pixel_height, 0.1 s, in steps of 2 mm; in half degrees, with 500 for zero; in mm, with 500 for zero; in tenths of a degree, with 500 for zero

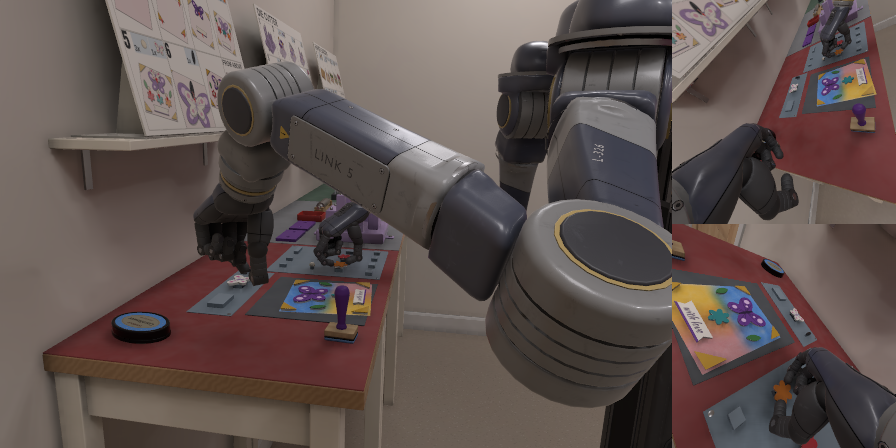R 10 313 996, 0 100 0, -94 0 -33, 14, tips 17 25 107, 18 66 108, 7 43 70, -10 40 62, -21 39 56. L -104 195 559, 0 100 0, 49 0 -87, 12, tips 18 -28 107, 17 -67 108, 6 -43 74, -10 -40 66, -22 -39 59. Base. Camera 1144, 0 22 98, 100 -1 0

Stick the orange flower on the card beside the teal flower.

R338261423499499500486t500504498i500494498m500500497r500500497l500500498 L246280474500500500501t500500500i500500500m500500500r500500500l500500500 B500500500
